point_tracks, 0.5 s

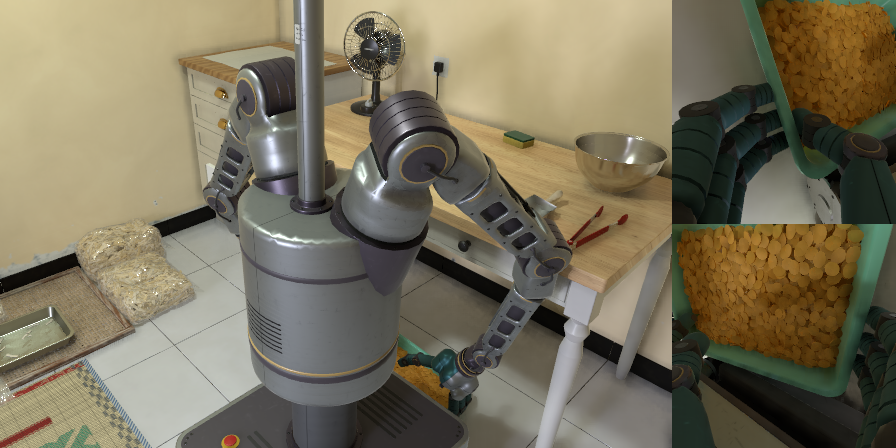R 302 547 1810, -37 55 75, 63 74 -23, 202, tips 0 -118 231, 37 114 234, 0 113 234, -37 112 235. L 60 467 1988, 56 73 40, 44 15 -89, 0, tips 0 22 231, 37 -17 234, 0 -7 233, -37 0 231. Camera 1491, 0 -87 -49
0: (445.6, 376.8, 1.720)
1: (404.4, 362.1, 1.835)
2: (449.6, 416.6, 1.785)
3: (0.000, -0.118, 0.231)
4: (0.037, 0.114, 0.234)
5: (0.000, 0.113, 0.234)
6: (-0.037, 0.112, 0.235)
10: (332.8, 330.6, 1.940)
11: (352.8, 353.1, 1.979)
12: (350.2, 351.1, 1.997)
13: (0.000, 0.022, 0.231)
14: (0.037, -0.017, 0.234)
15: (0.000, -0.007, 0.233)
16: (-0.037, 0.000, 0.231)

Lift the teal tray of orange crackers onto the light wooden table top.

0: (442.2, 373.7, 1.720)
1: (402.5, 360.8, 1.834)
2: (445.3, 411.8, 1.787)
4: (0.037, 0.111, 0.235)
5: (0.000, 0.110, 0.235)
6: (-0.037, 0.110, 0.235)
10: (332.8, 330.4, 1.939)
11: (353.3, 352.8, 1.976)
12: (350.8, 350.8, 1.994)
13: (0.000, 0.000, 0.221)
14: (0.037, -0.010, 0.232)
15: (0.000, 0.004, 0.229)
16: (-0.037, 0.004, 0.229)
